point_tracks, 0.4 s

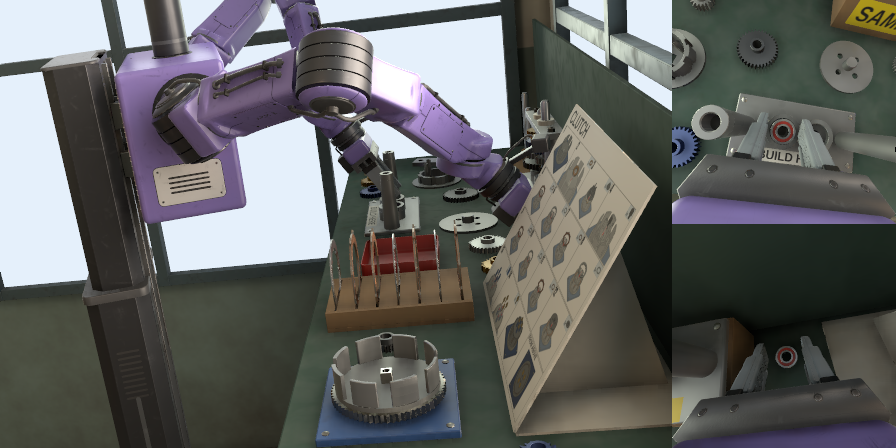R 361 15 1358, 79 60 13, -8 31 -95, 48. L 111 -69 1710, 63 75 19, -9 32 -94, 44. Base. Camera 1341, -13 -94 -30
0: (506.8, 186.0, 1.342)
1: (561.5, 225.8, 1.390)
2: (568.7, 239.7, 1.326)
10: (352.8, 141.3, 1.687)
11: (390.6, 192.5, 1.680)
12: (391.5, 183.5, 1.740)
base: (0.000, 0.000, 0.000)

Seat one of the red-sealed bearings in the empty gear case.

0: (507.2, 186.3, 1.342)
1: (561.9, 226.1, 1.390)
2: (569.1, 240.1, 1.326)
10: (359.9, 136.2, 1.683)
11: (390.7, 192.1, 1.681)
12: (391.5, 183.0, 1.741)
